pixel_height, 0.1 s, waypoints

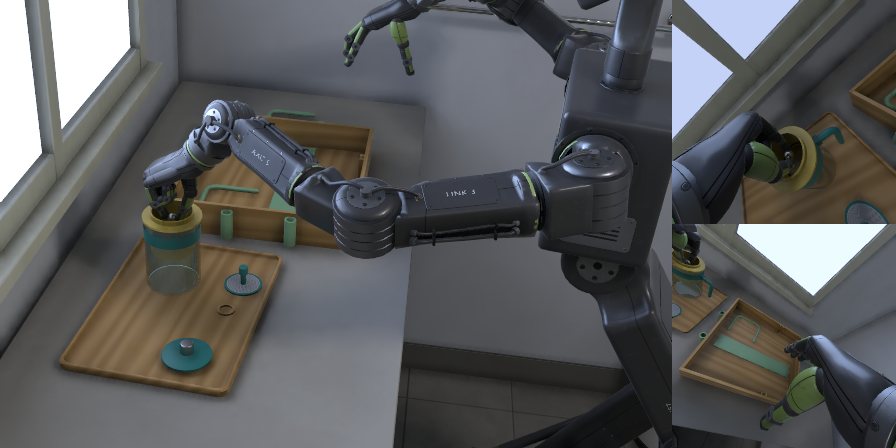R 124 684 1668, 0 100 0, -96 0 27, 96, tips 15 -12 123, 21 106 124, 4 106 125, -13 107 122, -28 104 102. L -222 844 1359, -1 100 0, 97 1 -26, 5, tips 15 -33 125, 16 -61 126, 7 -45 62, -11 -43 56, -22 -42 51. Camera 991, 3 53 85, 100 -6 0

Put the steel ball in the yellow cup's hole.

R378063307500500500500 L171213146501500500505t500503500i500496500m500501504r500501503l500501502
